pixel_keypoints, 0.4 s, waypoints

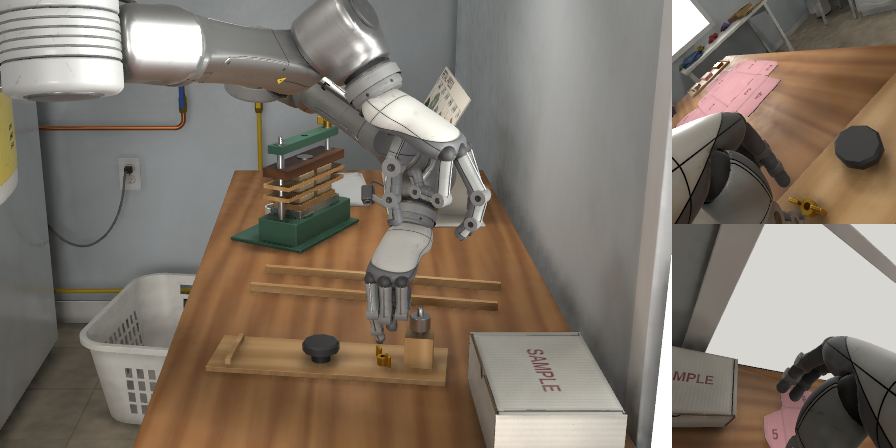R 106 -6 1120, 0 95 31, 87 15 -47, 66, tips 12 10 134, 26 92 136, 7 92 135, -11 44 71. L 70 146 1422, 0 95 31, 39 -28 88, 14, tips 15 -29 134, 17 -72 135, 7 -47 80, -11 -43 71. Base. Camera 639, 0 -95 -31

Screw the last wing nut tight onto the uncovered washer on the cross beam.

R596333500557482501631499499t500500500m500500500r500500500 L548575508549686506543698509t501499500i500501500m500500500r500500500
